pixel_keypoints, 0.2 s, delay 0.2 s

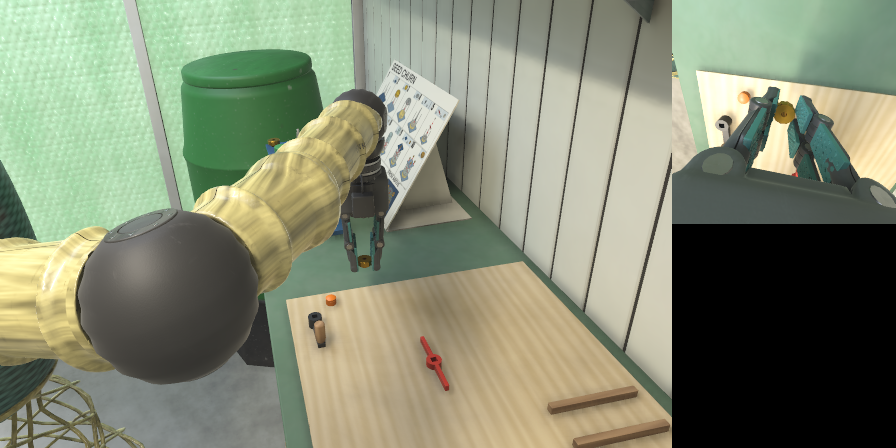R 47 50 888, 7 88 48, 100 -7 -1, 22. Base. Camera 555, -6 -88 -47

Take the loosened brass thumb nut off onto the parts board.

R528495519521586523540591511 B500500500
